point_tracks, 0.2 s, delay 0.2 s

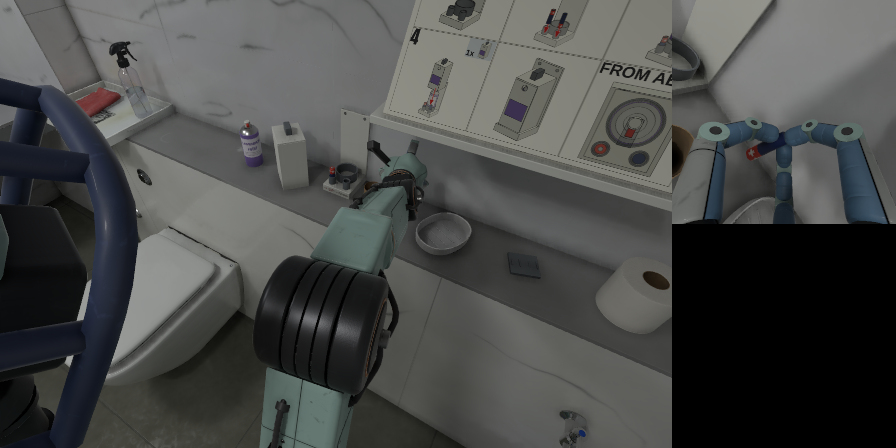R 171 -146 845, 27 -43 86, 92 -15 -37, 10, tips 0 -15 132, 9 5 129, -12 7 132. Base. Camera 642, 0 -70 -71
0: (401.9, 177.0, 0.741)
1: (401.6, 162.1, 0.850)
2: (414.1, 159.4, 0.839)
3: (0.000, -0.015, 0.132)
4: (0.009, 0.005, 0.129)
5: (-0.012, 0.007, 0.132)
base: (0.000, 0.000, 0.000)

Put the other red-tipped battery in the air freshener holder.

0: (365.8, 170.0, 0.774)
1: (365.4, 144.6, 0.868)
2: (373.3, 142.3, 0.861)
3: (0.000, -0.012, 0.130)
4: (0.007, 0.004, 0.128)
5: (-0.009, 0.003, 0.129)
